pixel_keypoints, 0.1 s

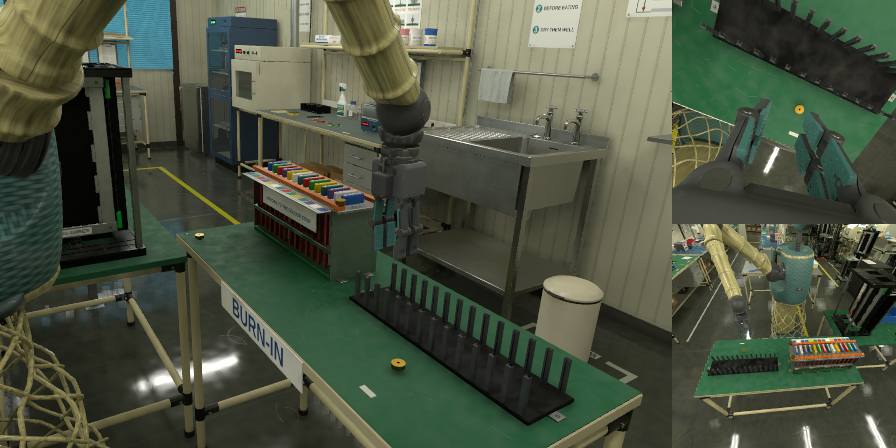R 102 33 924, -3 95 32, 65 26 -72, 42. Base. Camera 538, 4 -95 -32

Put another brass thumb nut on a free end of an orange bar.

R569470478547564470581577486
